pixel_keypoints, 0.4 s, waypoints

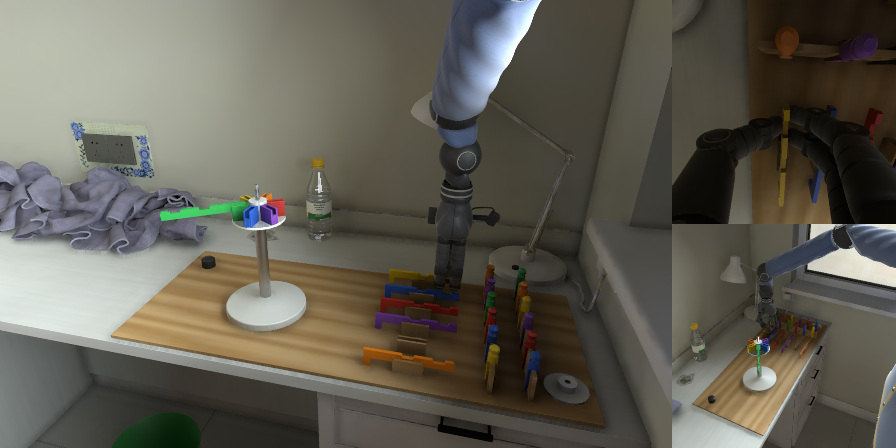R 234 112 990, 1 91 42, -26 40 -88, 0, tips 0 -11 175, 15 11 178, -15 12 178. Base. Camera 558, -1 -91 -41

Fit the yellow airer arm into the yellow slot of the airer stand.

R599446470594525473595531471t500518491i500481492m500483493 B500500500
